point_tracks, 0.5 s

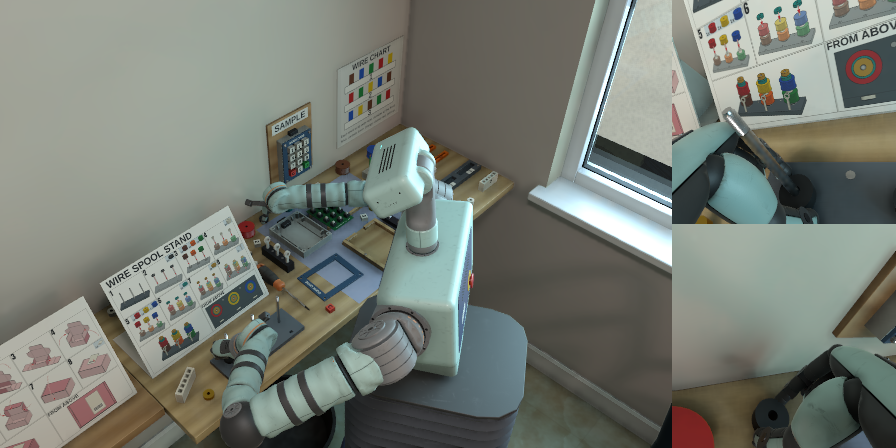R -223 -22 2158, -31 69 65, 8 -67 74, 14, tips 13 20 104, 12 56 105, 6 37 54. L -270 334 1742, 2 50 86, 100 6 -6, 22, tips 13 -15 105, 13 -63 106, 5 -37 57. Base. Camera 1441, 0 -74 -67
0: (273.4, 188.2, 2.079)
1: (262.7, 219.6, 2.145)
2: (264.4, 212.3, 2.170)
3: (0.013, 0.020, 0.104)
4: (0.012, 0.056, 0.105)
5: (0.006, 0.037, 0.054)
10: (219.9, 338.5, 1.638)
11: (236.1, 356.2, 1.741)
12: (219.5, 355.0, 1.743)
13: (0.013, -0.015, 0.105)
14: (0.013, -0.063, 0.106)
15: (0.005, -0.037, 0.057)
base: (0.000, 0.000, 0.000)

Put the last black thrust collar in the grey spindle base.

0: (273.2, 183.5, 2.065)
1: (262.8, 213.8, 2.136)
2: (263.7, 209.5, 2.151)
3: (0.014, 0.031, 0.102)
4: (0.015, 0.046, 0.102)
5: (0.006, 0.037, 0.053)
10: (218.4, 335.2, 1.624)
11: (235.1, 353.3, 1.726)
12: (217.7, 352.0, 1.729)
13: (0.012, -0.014, 0.105)
14: (0.013, -0.065, 0.106)
15: (0.005, -0.036, 0.062)
